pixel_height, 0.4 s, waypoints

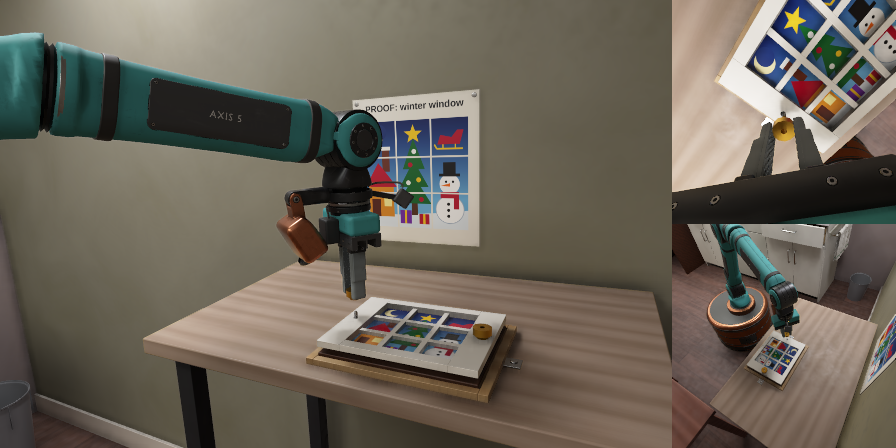R 13 245 703, 0 100 0, 37 0 -93, 23. Camera 326, -1 20 98, 100 6 0

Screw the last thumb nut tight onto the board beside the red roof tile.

R353292073500500500490
